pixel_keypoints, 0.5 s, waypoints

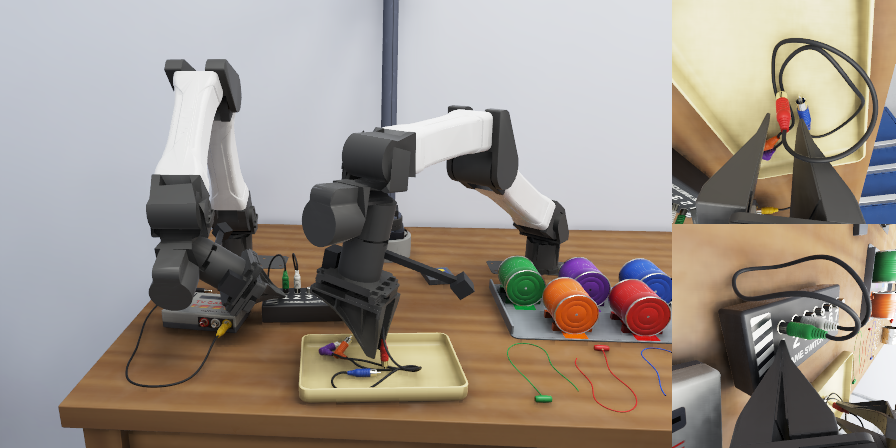R -91 110 934, 78 51 37, 58 -81 -11, 0. L 53 161 771, -18 93 31, -44 21 -87, 25. Camera 426, 0 -95 -30

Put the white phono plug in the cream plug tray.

R380546500439608500446593500 L559528503535662499544643502
